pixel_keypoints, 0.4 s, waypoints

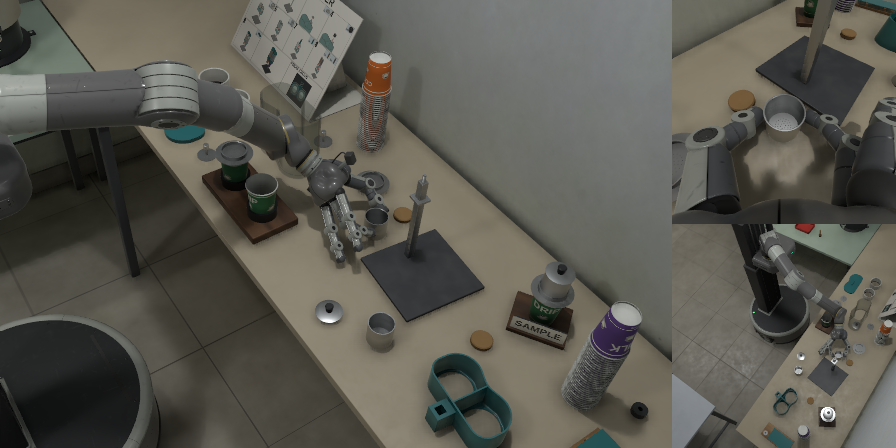R 83 -12 1639, 75 64 18, -39 65 -65, 54, tips 0 -40 176, 30 121 160, 0 37 178, -30 124 157. Base. Camera 1217, 6 -69 -73

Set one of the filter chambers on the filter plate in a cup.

R496438499539478496531501503t500506499i500498501m500492498r500493506
